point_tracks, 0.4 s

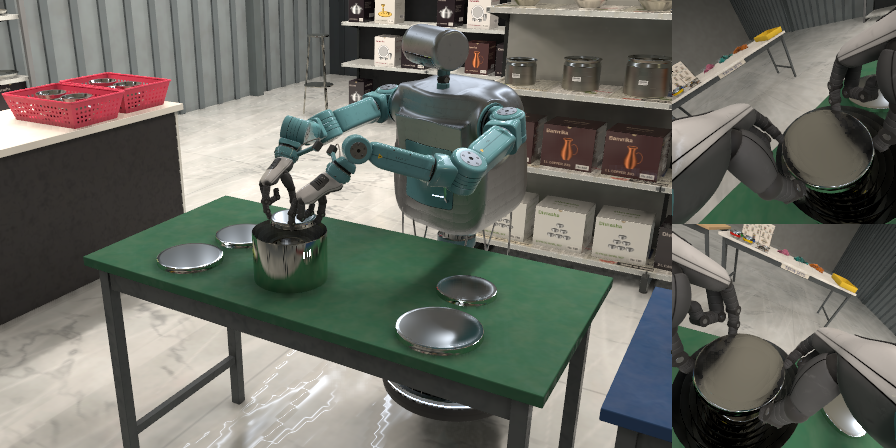R -141 -34 1837, 20 97 12, -78 23 -58, 41, tips 13 8 124, 14 83 125, 6 45 66. L -76 -5 1762, -18 80 57, 78 -24 59, 39, tips 11 -10 124, 14 -84 125, 6 -44 66. Base. Camera 803, -1 -93 -36
0: (270.4, 164.0, 1.822)
1: (289.8, 207.2, 1.854)
2: (270.2, 212.5, 1.819)
3: (0.013, 0.008, 0.124)
4: (0.014, 0.083, 0.125)
5: (0.006, 0.045, 0.066)
10: (312.1, 180.1, 1.694)
11: (313.7, 218.0, 1.779)
12: (294.4, 223.7, 1.744)
13: (0.011, -0.010, 0.124)
14: (0.014, -0.084, 0.125)
15: (0.006, -0.044, 0.066)
base: (0.000, 0.000, 0.000)

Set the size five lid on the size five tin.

0: (272.3, 163.1, 1.819)
1: (289.3, 207.1, 1.847)
2: (274.6, 211.0, 1.820)
3: (0.019, 0.013, 0.124)
4: (0.015, 0.078, 0.125)
5: (0.006, 0.045, 0.065)
10: (312.4, 178.7, 1.696)
11: (311.4, 217.3, 1.777)
12: (296.9, 221.5, 1.751)
13: (0.015, -0.015, 0.124)
14: (0.016, -0.079, 0.125)
base: (0.008, -0.002, -0.014)
